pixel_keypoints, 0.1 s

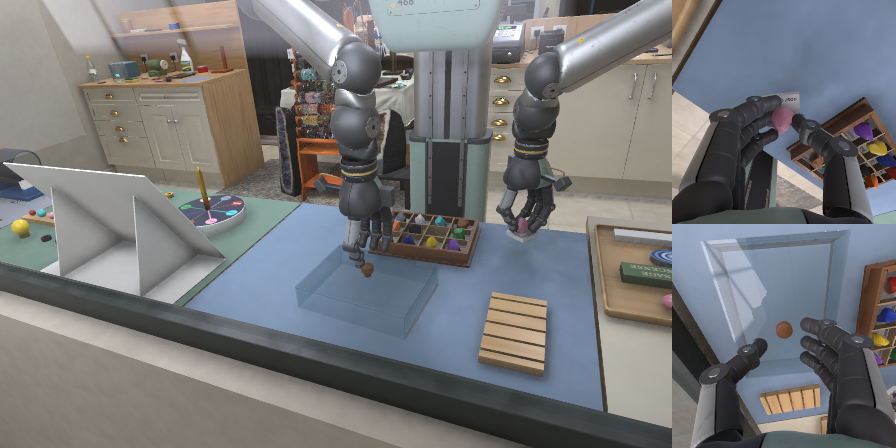R 55 47 787, 11 86 50, 49 -48 72, 38, tips 0 -29 145, 23 27 147, 0 27 147, -23 26 147. L 384 -3 906, 8 88 46, -95 21 -24, 19, tips 0 17 145, 23 -12 145, 0 -20 148, -23 -13 145. Base. Camera 1310, -9 -89 -45

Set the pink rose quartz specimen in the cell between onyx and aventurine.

R524448500521551498536524503t500500500i500500500m500501500r500500500 L681404499671488499679483498t500493497i500500500m500510497r500500500 B500500500
